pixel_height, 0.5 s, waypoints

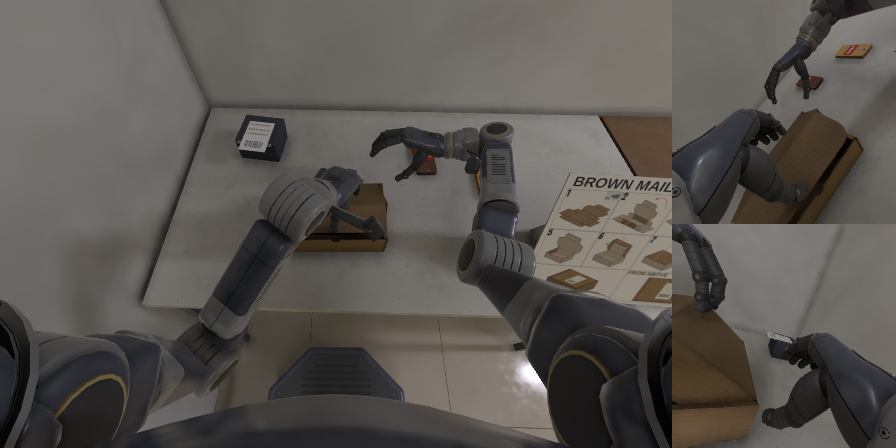R 127 557 487, -63 77 -7, -72 -55 42, 75, tips 15 2 124, 21 92 126, 4 92 126, -13 93 122, -28 94 107. L 19 503 324, 6 99 12, -41 14 -90, 76, tips 15 -1 125, 21 -92 125, 4 -92 125, -13 -93 122, -28 -93 108. Base. Head 0 60. Camera 681, 0 87 49, 100 0 0

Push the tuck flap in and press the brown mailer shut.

R362165104522477474500t500500500i500500500m500500500r500501500l500500500 L344207178t500499500i500500500m500500500l500500501 B500500500 E500500
